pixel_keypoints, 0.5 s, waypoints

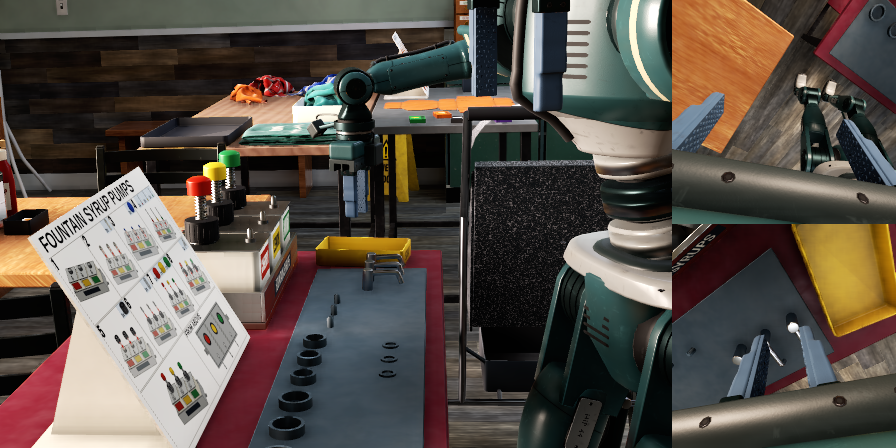R 36 -28 1790, 3 97 23, 43 -23 88, 31. L 144 -110 840, 3 97 23, -26 -21 94, 110. Base. Camera 499, -3 -97 -23

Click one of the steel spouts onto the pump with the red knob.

R534420506533527504534516507 L677105500 B500500500
